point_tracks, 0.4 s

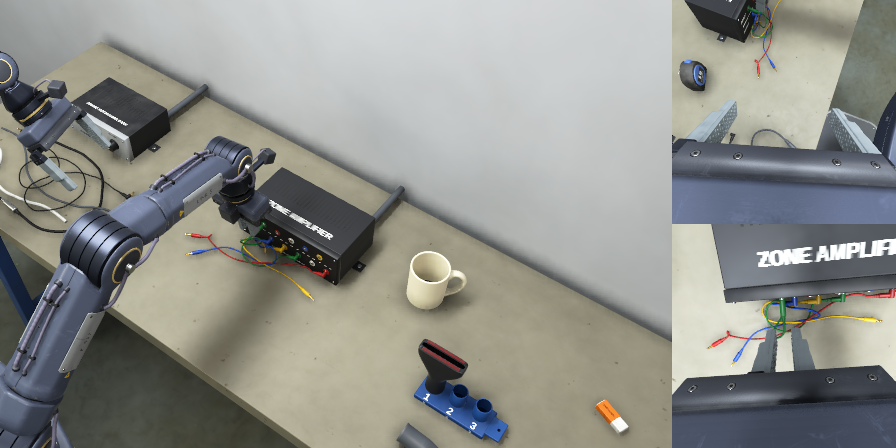R -176 5 1479, 7 53 84, 82 46 -35, 16. L -473 -116 1390, 55 68 49, -32 71 -62, 110. Camera 1233, 3 -65 -76
0: (237.2, 191.5, 1.378)
1: (241.1, 221.2, 1.486)
2: (255.1, 229.4, 1.473)
10: (38.4, 114.6, 1.332)
11: (66.9, 185.3, 1.350)
12: (103.6, 140.0, 1.431)

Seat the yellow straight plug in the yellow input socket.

0: (244.6, 197.3, 1.376)
1: (249.8, 226.5, 1.484)
2: (260.8, 237.3, 1.468)
10: (38.6, 114.7, 1.332)
11: (67.1, 185.3, 1.350)
12: (103.8, 140.1, 1.431)
